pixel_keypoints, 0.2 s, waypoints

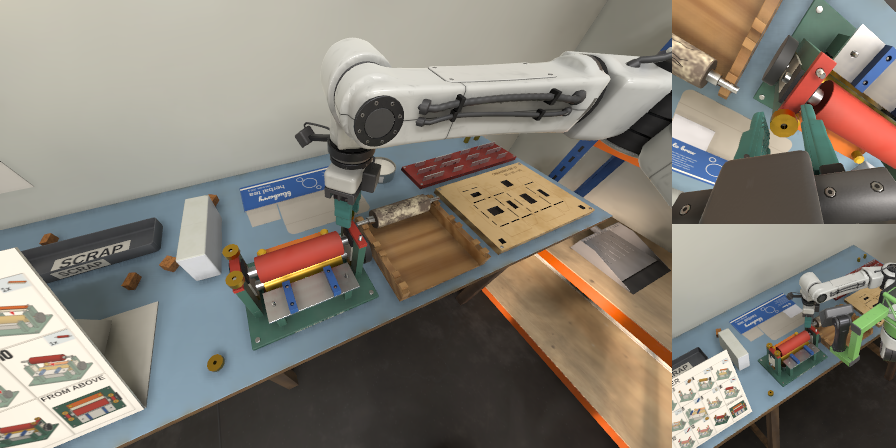R 23 -21 434, 0 64 77, -39 71 -59, 34. Base. Head -25 50. Camera 479, 0 -64 -76

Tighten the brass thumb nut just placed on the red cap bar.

R514402501512476479510488524 B500500500
